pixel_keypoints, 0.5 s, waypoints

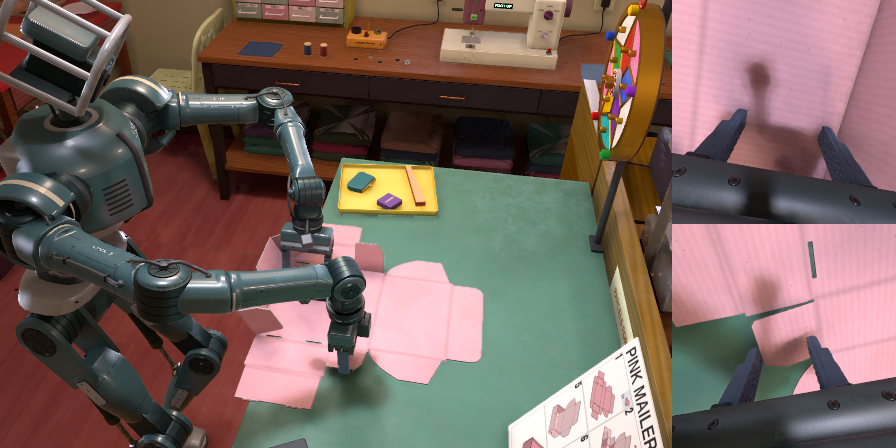R 22 253 1248, 3 76 65, 20 -64 74, 51. L -66 118 1463, -3 90 44, -98 -12 17, 81. Base. Camera 1848, -1 -80 -60

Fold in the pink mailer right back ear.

R514584508513662518518621511 L472517509452583508491591508 B500500500
